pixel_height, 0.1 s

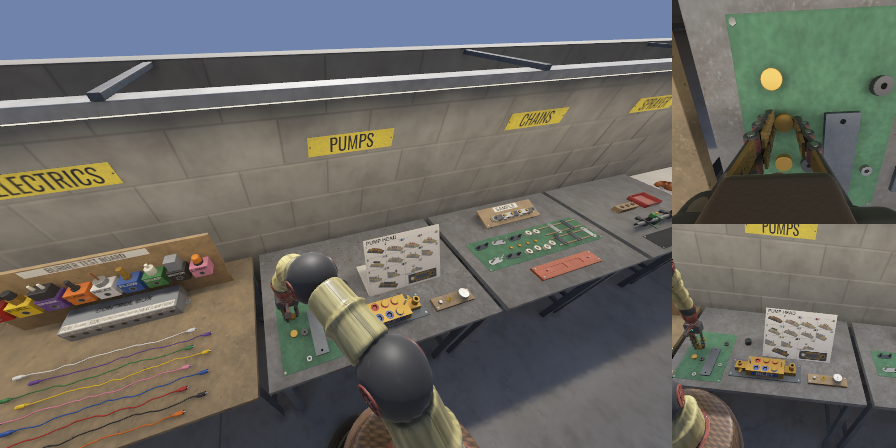R -202 1028 461, 0 100 0, 96 0 29, 30. Base. Camera 1057, 0 69 72, 100 0 0

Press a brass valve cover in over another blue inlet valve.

R291314029500500500470 B500500500
